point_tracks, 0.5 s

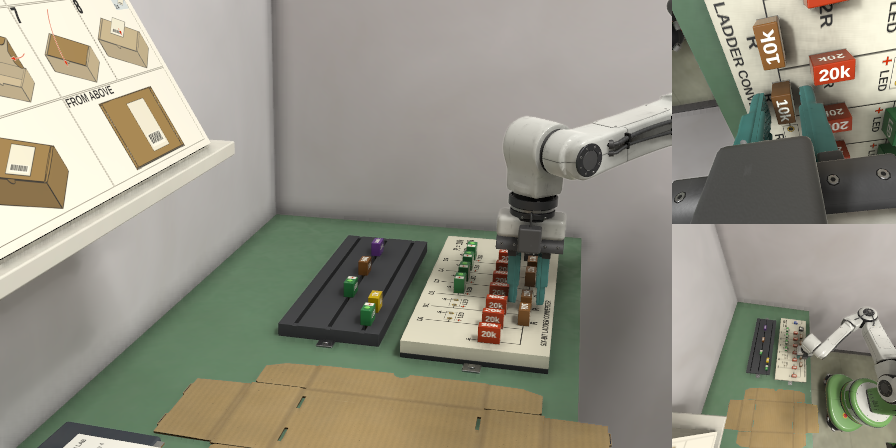R 283 103 1345, 0 95 31, -97 -8 24, 29. Base. Camera 530, 0 -95 -30
0: (531.1, 214.9, 1.308)
1: (542.5, 293.8, 1.339)
2: (509.1, 290.6, 1.351)
base: (0.000, 0.000, 0.000)

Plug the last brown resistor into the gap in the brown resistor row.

0: (501.7, 192.9, 1.327)
1: (513.4, 271.2, 1.358)
2: (480.8, 268.2, 1.369)
